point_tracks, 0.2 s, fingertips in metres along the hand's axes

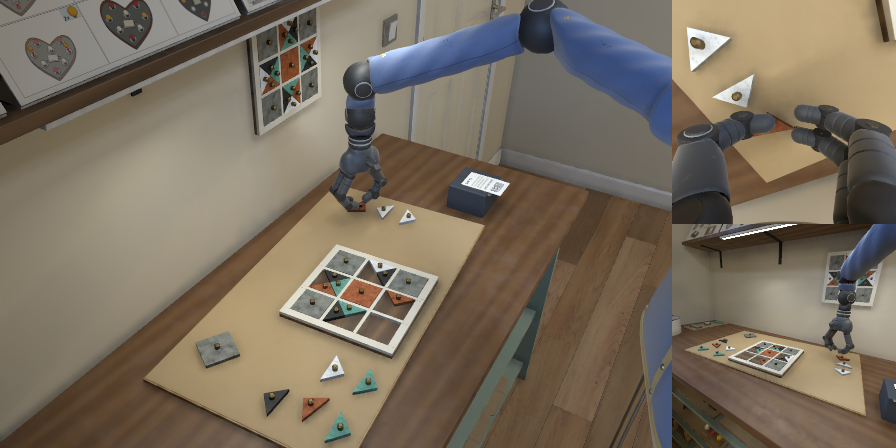R 63 -57 1706, 1 82 57, -87 28 -39, 21, tips 0 -23 159, 15 21 160, -15 20 160. Base. Camera 1004, -1 -81 -58
0: (358.6, 163.6, 1.637)
1: (364.4, 200.1, 1.714)
2: (351.6, 204.1, 1.698)
3 thumb: (0.000, -0.023, 0.159)
4 index: (0.015, 0.021, 0.160)
5 middle: (-0.015, 0.020, 0.160)
base: (0.000, 0.000, 0.000)

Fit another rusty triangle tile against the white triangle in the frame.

0: (358.2, 158.8, 1.666)
1: (363.9, 194.6, 1.743)
2: (351.4, 198.6, 1.727)
3 thumb: (0.000, -0.022, 0.159)
4 index: (0.015, 0.021, 0.161)
